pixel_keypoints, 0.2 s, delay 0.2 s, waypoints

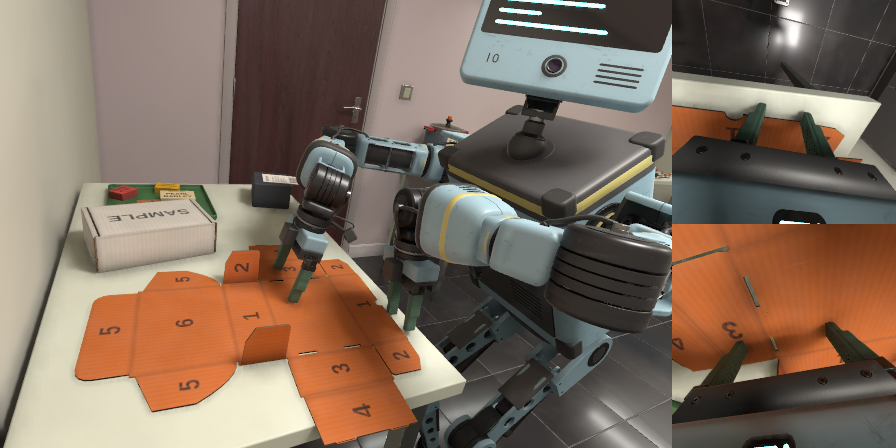R -100 111 782, -40 88 26, 37 41 -83, 110. L 122 172 727, -11 96 26, 39 28 -88, 50. Base. Camera 1253, 16 -91 -38

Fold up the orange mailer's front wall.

R469517511441569513459623509 L587537493574640486549608486 B500500500
